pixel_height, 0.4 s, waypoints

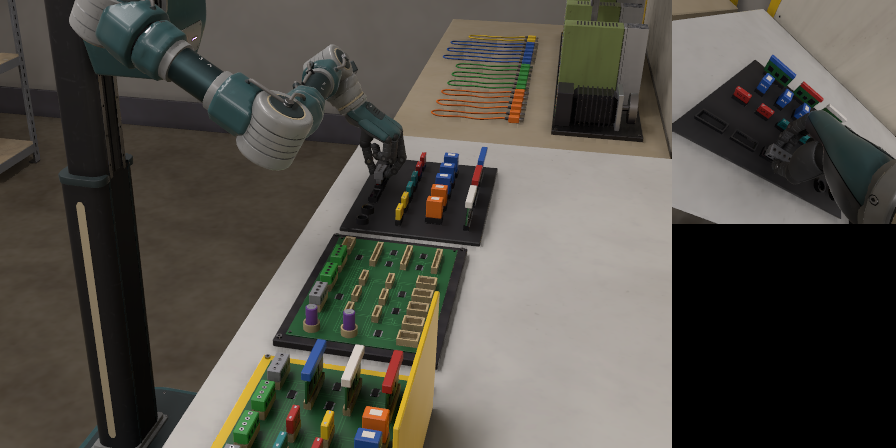R 89 651 1579, 0 100 1, 97 0 -25, 15, tips 15 30 125, 24 60 126, 6 60 126, -10 40 66, -22 39 60. Base. Camera 697, 0 44 90, 100 0 0

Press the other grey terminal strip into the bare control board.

R377156086500500500485t502518494i498490496m499491496r500500495l501500496 B500500500
